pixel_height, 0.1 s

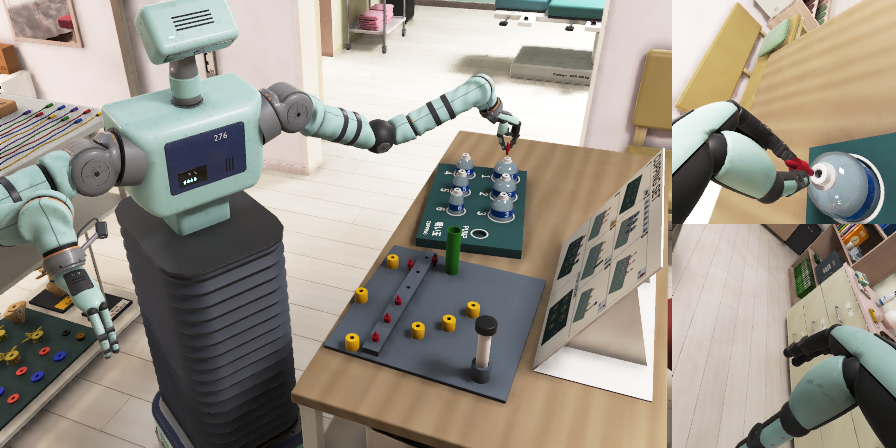R -404 693 793, 0 100 0, 59 0 -81, 81, tips 13 -10 103, 18 89 104, 3 90 105. L 454 796 1652, 3 100 0, -94 3 -34, 4, tips 14 -27 104, 13 -49 105, 5 -38 52. Base. Camera 925, -2 53 85, 100 3 0

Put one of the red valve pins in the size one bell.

R100331232500500500500 L508146122501500503496t501490497i502509497m500501501 B500500500
